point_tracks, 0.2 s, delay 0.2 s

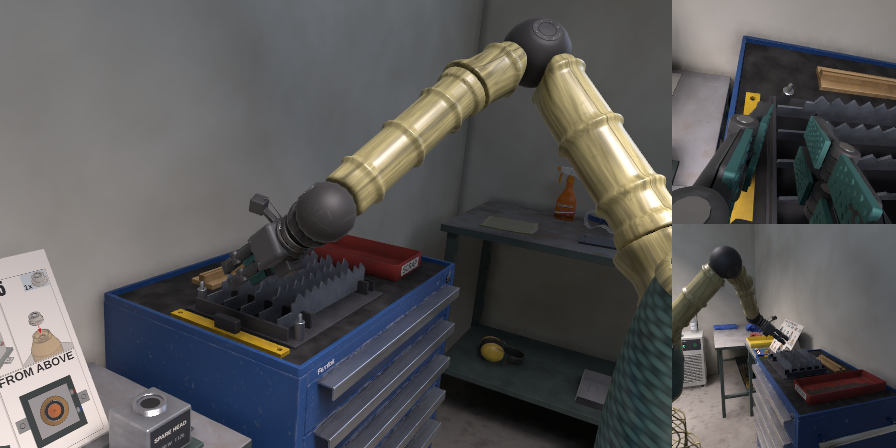R -156 79 959, -61 42 67, 69 -12 71, 32. Base. Camera 1398, 7 -97 -25
0: (282.1, 241.8, 0.879)
1: (230.4, 272.6, 0.940)
2: (255.1, 267.0, 0.977)
base: (0.000, 0.000, 0.000)

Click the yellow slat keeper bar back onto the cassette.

0: (281.0, 248.6, 0.871)
1: (221.9, 283.1, 0.914)
2: (243.1, 275.1, 0.958)
